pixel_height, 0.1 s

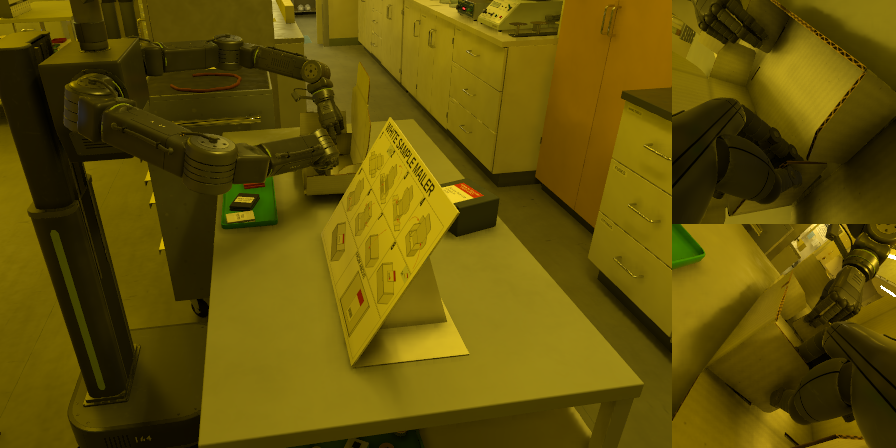R -42 589 1300, 14 94 31, -8 -30 95, 0, tips 11 38 103, 20 45 105, 5 48 105, -8 36 47, -18 35 43. L -22 572 1522, 23 96 13, -15 -9 98, 0, tips 12 -34 104, 20 -43 106, 6 -43 104, -8 -36 47, -18 -35 42. Base. Camera 621, -1 49 87, 100 2 0

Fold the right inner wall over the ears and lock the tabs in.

R324178027500499500500t507534477i494477487m499480487r500499500l500500500 L334139053500500500501t505461472i492523487m497514492r500501501l500500500 B500500500
